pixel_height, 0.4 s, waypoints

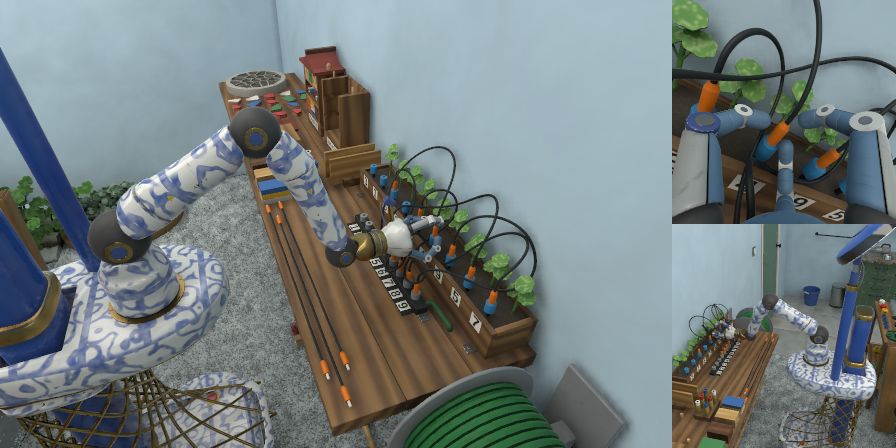R 230 611 770, 95 2 32, 32 -7 -94, 34, tips 0 -25 133, 22 13 133, -20 14 131. Base. Camera 750, -2 61 79, 100 3 0

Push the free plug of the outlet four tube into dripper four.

R423226159501500500504t500500500i498499500m489499502
